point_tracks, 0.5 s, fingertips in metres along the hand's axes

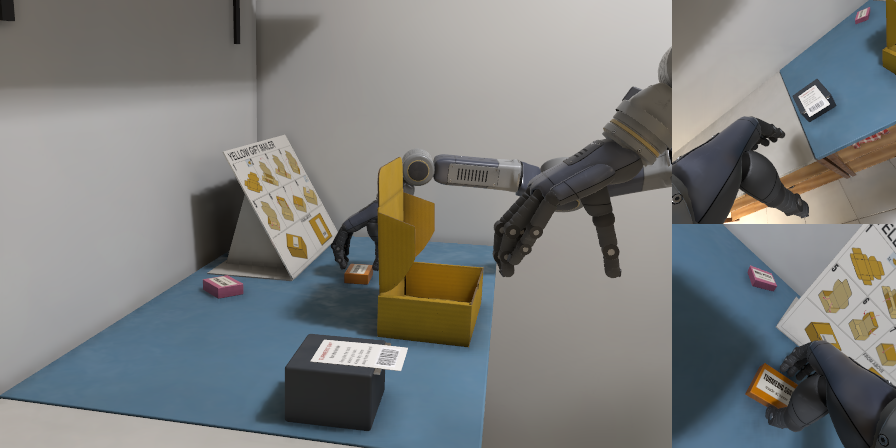R 49 83 1507, -1 98 22, -98 -5 19, 53, tips 16 13 124, 21 80 125, 4 81 125, -13 82 121, -27 83 109. L 238 42 766, -1 98 21, 99 4 -13, 95, tips 15 9 124, 21 -101 126, 4 -102 125, -13 -103 122, -27 -98 105. Base. Camera 1253, 1 -98 -21
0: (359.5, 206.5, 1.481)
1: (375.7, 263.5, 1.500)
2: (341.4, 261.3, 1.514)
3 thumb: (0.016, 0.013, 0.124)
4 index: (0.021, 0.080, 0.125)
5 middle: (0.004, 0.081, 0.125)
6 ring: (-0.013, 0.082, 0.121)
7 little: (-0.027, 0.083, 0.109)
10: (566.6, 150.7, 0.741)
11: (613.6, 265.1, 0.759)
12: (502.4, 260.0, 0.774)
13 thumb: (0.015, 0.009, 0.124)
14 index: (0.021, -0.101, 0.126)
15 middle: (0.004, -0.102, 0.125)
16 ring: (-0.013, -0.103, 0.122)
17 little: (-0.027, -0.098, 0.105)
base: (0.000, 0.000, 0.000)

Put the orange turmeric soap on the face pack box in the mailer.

0: (359.5, 212.2, 1.484)
1: (374.1, 269.0, 1.503)
2: (342.7, 266.8, 1.516)
3 thumb: (0.015, 0.016, 0.124)
4 index: (0.021, 0.077, 0.125)
5 middle: (0.005, 0.080, 0.125)
6 ring: (-0.012, 0.077, 0.122)
7 little: (-0.027, 0.076, 0.109)
10: (566.7, 150.7, 0.741)
11: (613.8, 265.2, 0.759)
12: (502.4, 260.1, 0.774)
14 index: (0.021, -0.102, 0.125)
16 ring: (-0.013, -0.102, 0.121)
17 little: (-0.028, -0.101, 0.103)
